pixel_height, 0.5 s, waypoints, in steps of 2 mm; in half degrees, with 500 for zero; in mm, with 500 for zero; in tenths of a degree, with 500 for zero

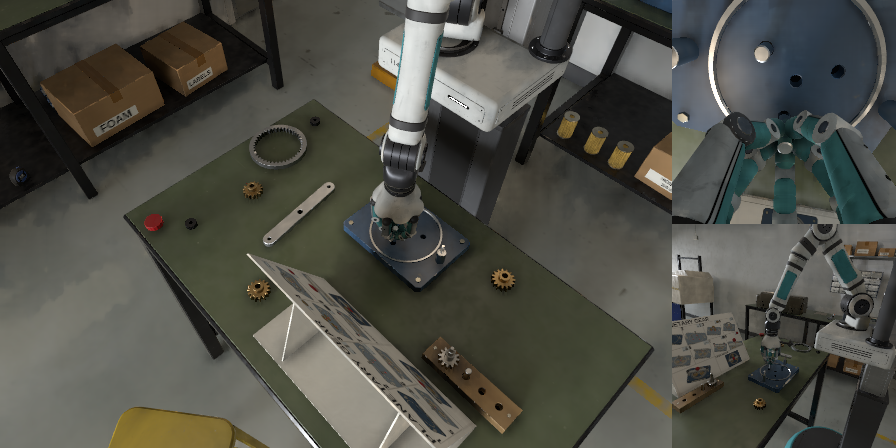R 98 912 647, 0 100 1, 8 1 -100, 6, tips 0 -11 146, 12 -3 146, 6 9 146, -5 9 147, -9 -3 147. Base. Camera 1839, -3 81 59, 100 3 0

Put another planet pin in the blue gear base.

R393232460499500499494t500515491i478507485m488482486r508483488l522510483 B500500500
